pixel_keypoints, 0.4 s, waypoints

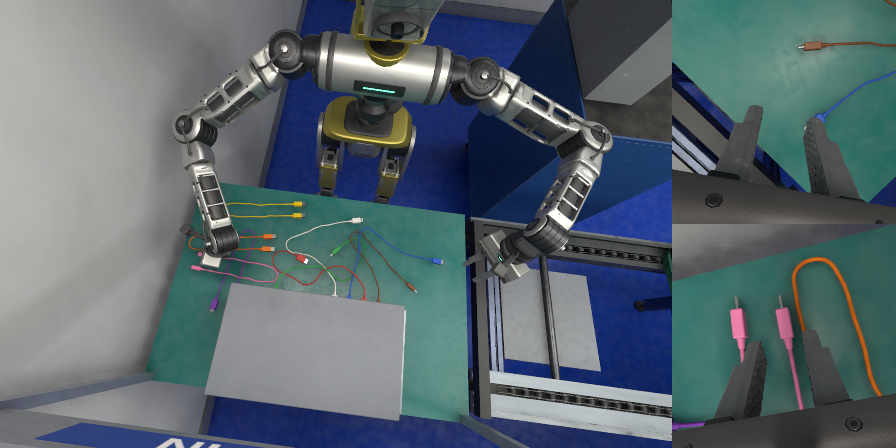R -386 87 936, -53 23 81, 13 -93 35, 30. L 353 119 804, -34 46 82, -45 -85 29, 34. Base. Camera 971, 4 -35 -94

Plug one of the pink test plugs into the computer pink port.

R375531520367552522370534518 L672540500 B500500500
